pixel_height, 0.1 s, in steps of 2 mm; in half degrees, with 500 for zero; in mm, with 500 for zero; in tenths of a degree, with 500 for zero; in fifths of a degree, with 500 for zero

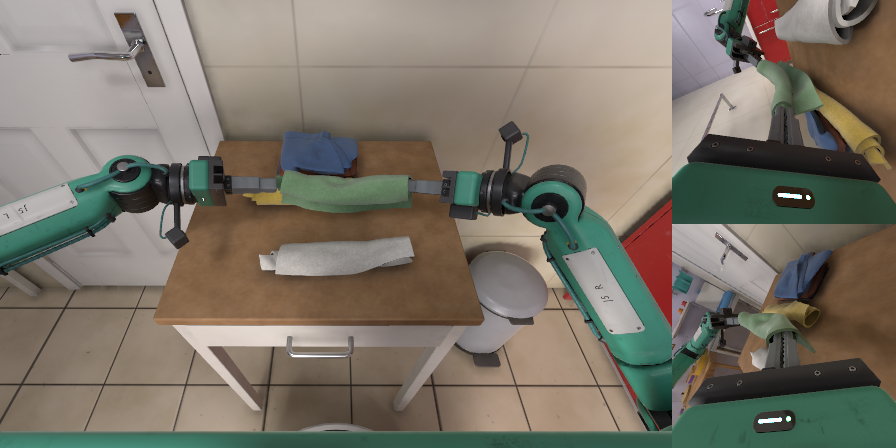R 127 393 412, -80 36 48, 59 61 53, 2. L -115 393 414, 96 19 20, -26 84 47, 2. Base. Head 0 50. Camera 1306, 0 77 64, 100 0 0

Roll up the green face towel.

R409185457507499496498 L268184457518503502498 B500500500
